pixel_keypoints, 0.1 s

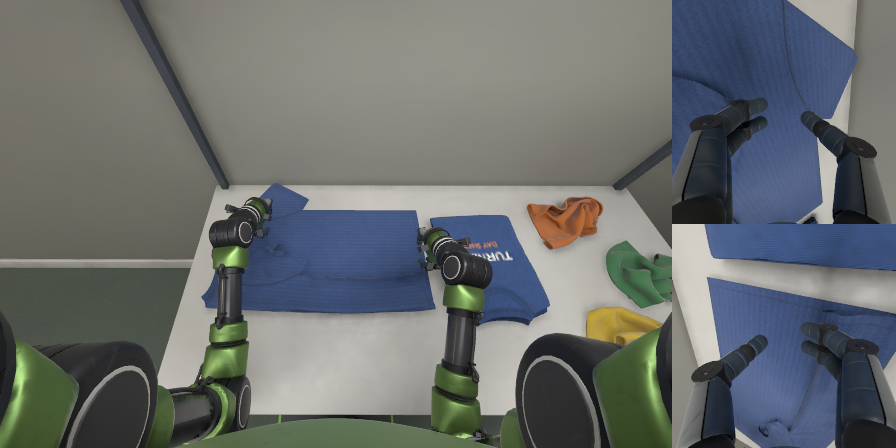R 255 79 805, 0 22 98, 23 95 -21, 36, tips 0 -27 145, 12 26 146, -12 26 146. L -220 -12 865, 0 14 99, 30 -95 13, 36, tips 0 28 146, 12 -26 147, -12 -26 146. Base. Head 0 57. Camera 1623, 0 -54 -84

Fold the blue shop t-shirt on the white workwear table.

R598518524581519519586542519t500500500i500500500m500500500 L420474519434472518427502513i500500500m500499500
